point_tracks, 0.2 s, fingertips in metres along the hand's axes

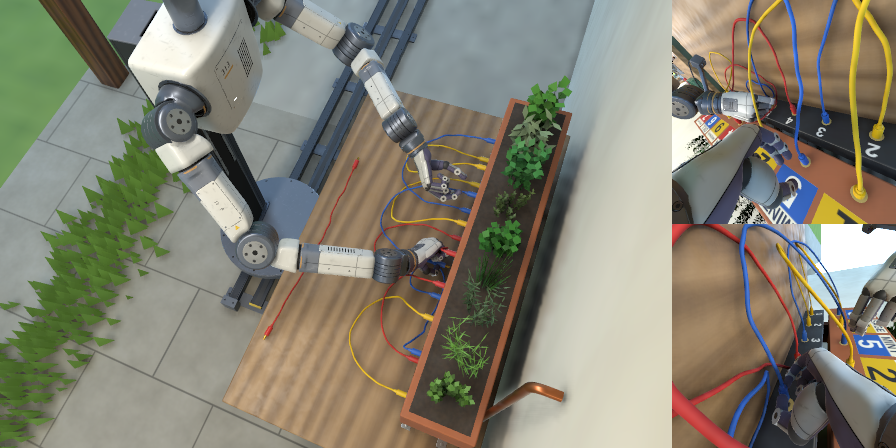R 292 111 1460, 71 50 49, 35 -86 36, 3, tips 18 33 106, 18 58 108, 7 45 62, -10 43 56, -22 42 50. L 326 -106 1404, 96 28 -6, 26 -94 -20, 27, tips 15 -26 124, 24 -68 125, 6 -68 125, -10 -40 66, -21 -39 59. Base. Camera 1422, -10 -42 -90
0: (413.2, 242.6, 1.401)
1: (440.0, 267.3, 1.456)
2: (442.3, 259.9, 1.464)
3 thumb: (0.018, 0.033, 0.106)
4 index: (0.018, 0.058, 0.108)
5 middle: (0.007, 0.045, 0.062)
6 ring: (-0.010, 0.043, 0.056)
7 little: (-0.022, 0.042, 0.050)
10: (414.4, 170.5, 1.411)
11: (461.0, 174.5, 1.399)
12: (455.5, 191.4, 1.409)
13 thumb: (0.015, -0.026, 0.124)
14 index: (0.024, -0.068, 0.125)
15 middle: (0.006, -0.068, 0.125)
16 ring: (-0.010, -0.040, 0.066)
17 little: (-0.021, -0.039, 0.059)
base: (0.000, 0.000, 0.000)

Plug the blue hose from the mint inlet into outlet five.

0: (413.4, 242.9, 1.400)
1: (440.4, 267.1, 1.455)
2: (442.4, 260.6, 1.463)
3 thumb: (0.018, 0.038, 0.103)
4 index: (0.019, 0.051, 0.105)
6 ring: (-0.011, 0.042, 0.056)
10: (414.3, 170.5, 1.411)
11: (461.0, 174.5, 1.399)
12: (455.5, 191.5, 1.409)
16 ring: (-0.010, -0.041, 0.066)
